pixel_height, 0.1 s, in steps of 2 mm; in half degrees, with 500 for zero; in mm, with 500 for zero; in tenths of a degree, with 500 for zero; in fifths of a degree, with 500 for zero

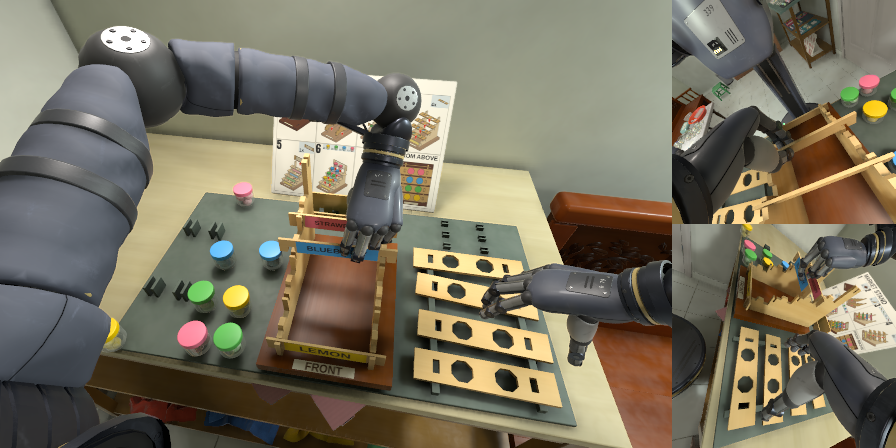R 269 436 211, 0 100 0, -80 0 60, 96, tips 15 -12 123, 21 106 124, 4 106 125, -13 107 122, -28 104 102. L 25 399 334, -15 99 -1, 12 3 99, 0, tips 16 -39 124, 24 -53 125, 6 -54 125, -10 -43 56, -22 -42 51. Base. Head 22 46. Camera 1373, 0 72 69, 100 0 0

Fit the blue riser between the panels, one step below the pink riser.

R528332469t500500500i500500501 L351248486499501501500t503487495i498508497m500505497r500500500l500500500
